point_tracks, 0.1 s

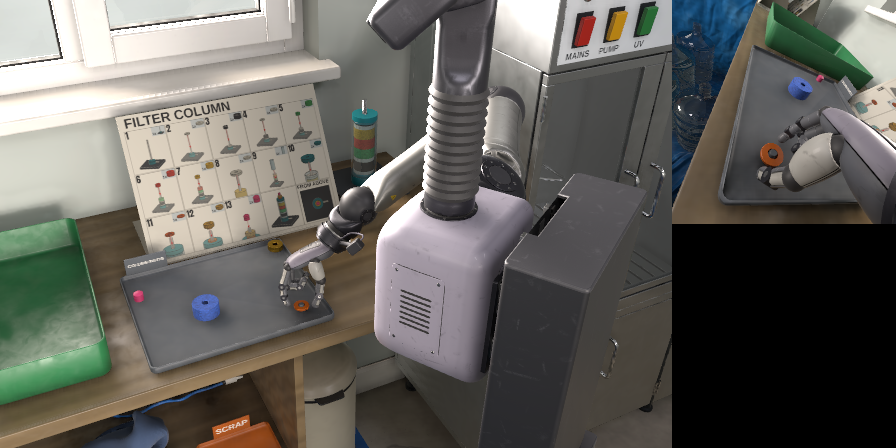R -63 139 1269, -4 98 21, -100 -5 3, 24, tips 13 13 105, 13 64 105, 5 37 62, -8 34 56. Base. Camera 811, -1 -85 -53
0: (301.9, 235.3, 1.245)
1: (312.1, 300.6, 1.269)
2: (287.7, 299.4, 1.270)
3: (0.013, 0.013, 0.105)
4: (0.013, 0.064, 0.105)
5: (0.005, 0.037, 0.062)
6: (-0.008, 0.034, 0.056)
base: (0.000, 0.000, 0.000)

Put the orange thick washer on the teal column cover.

0: (301.8, 237.3, 1.246)
1: (312.2, 302.6, 1.270)
2: (287.4, 301.3, 1.271)
4: (0.013, 0.065, 0.105)
5: (0.005, 0.037, 0.063)
